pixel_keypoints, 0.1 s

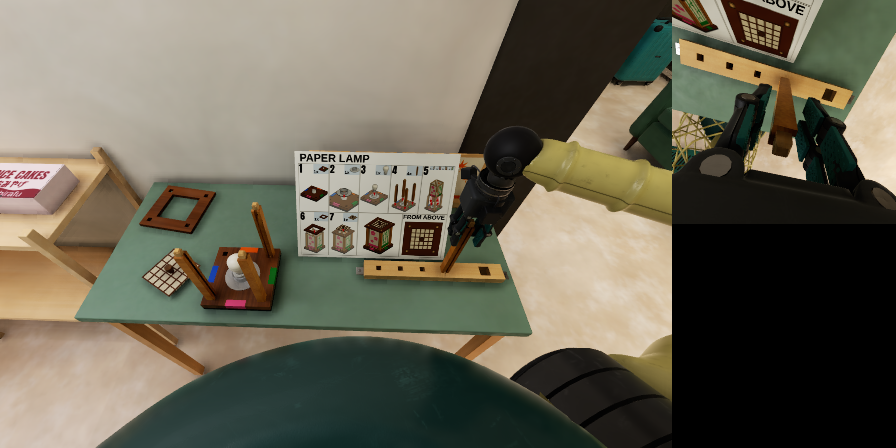R 299 22 688, 0 62 78, 100 4 -2, 40. Base. Head -15 52. Camera 744, 0 -62 -78

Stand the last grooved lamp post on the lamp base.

R648459501622512500632513501 B500500500
